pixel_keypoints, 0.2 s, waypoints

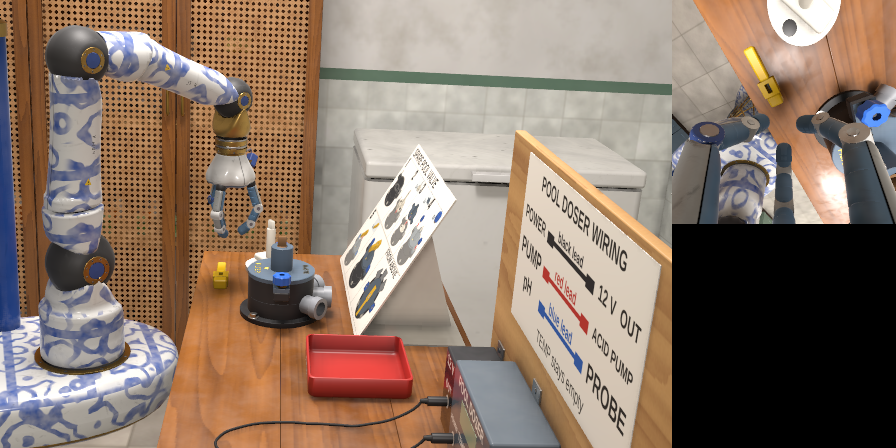R -204 8 1752, -6 95 31, 64 27 -72, 32, tips 0 -26 145, 20 12 144, -19 11 144. Camera 1507, 6 -95 -30

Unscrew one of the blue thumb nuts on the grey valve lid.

R417404492409488496420503487t500497501i505503503m494504503
